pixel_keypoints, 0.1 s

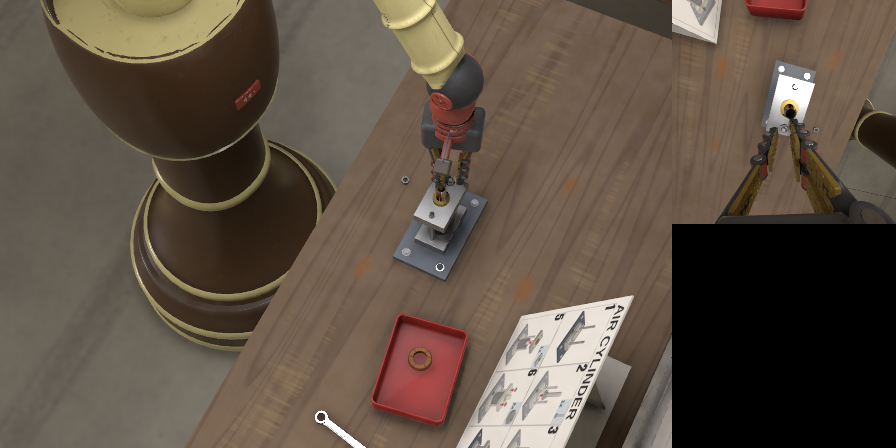R 188 -83 1833, 7 43 90, -98 -15 15, 19. Camera 1767, -8 -43 -90

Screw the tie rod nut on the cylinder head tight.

R615368500622424501603423499
